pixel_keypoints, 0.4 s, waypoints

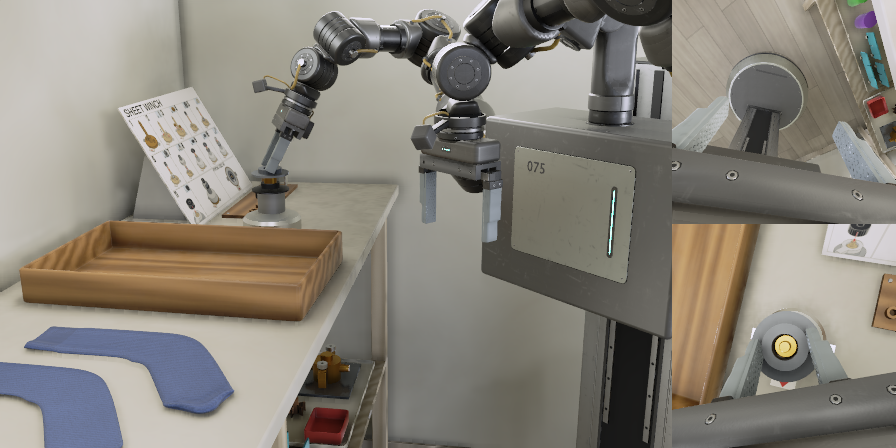R -133 -121 1574, -44 89 15, -22 -26 94, 46. L 169 -1 1086, 2 96 27, -57 -21 79, 110. Base. Camera 468, -2 -96 -27

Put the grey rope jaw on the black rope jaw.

R459341503436425506432417500 L622370500 B500500500
